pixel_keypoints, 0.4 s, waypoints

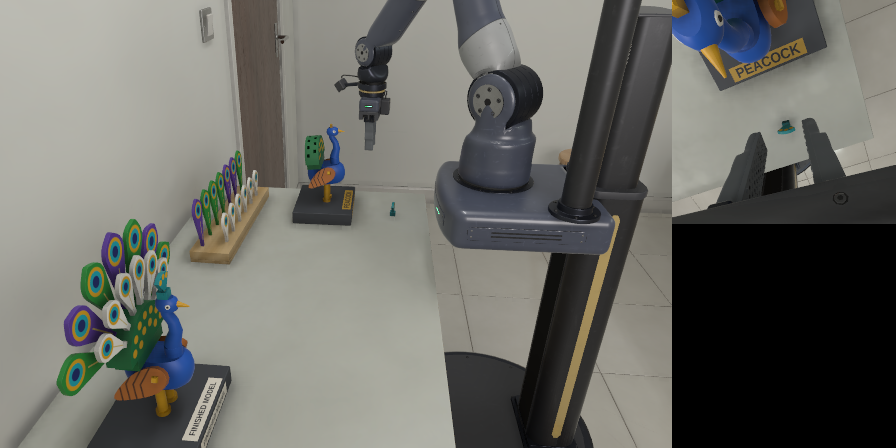R 86 -206 1354, -1 89 45, 18 -44 88, 34. Base. Camera 1392, 0 -89 -46

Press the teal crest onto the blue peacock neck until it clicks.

R546327516536401514548394508 B500500500
